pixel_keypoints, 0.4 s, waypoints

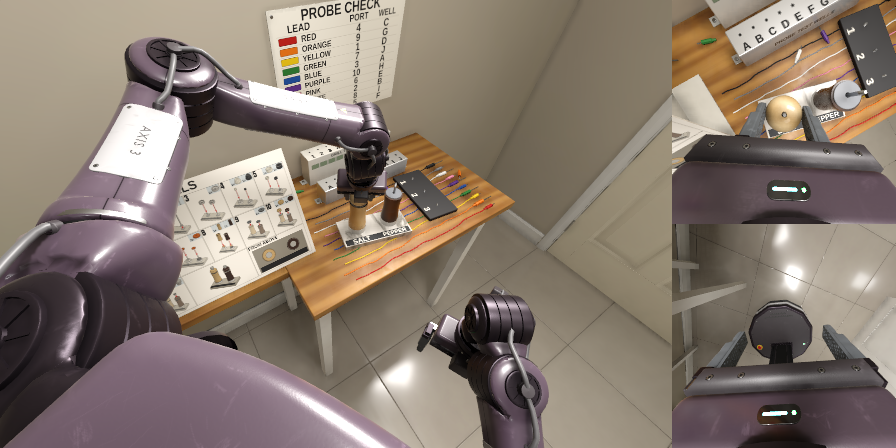R 222 267 549, 0 65 76, 84 41 -36, 110. L 61 -74 758, 2 24 97, 100 4 -4, 51. Base. Head 33 49. Camera 681, 0 -65 -76

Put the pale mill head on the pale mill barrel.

R636674500 L525431500538458500506456500 B500500500
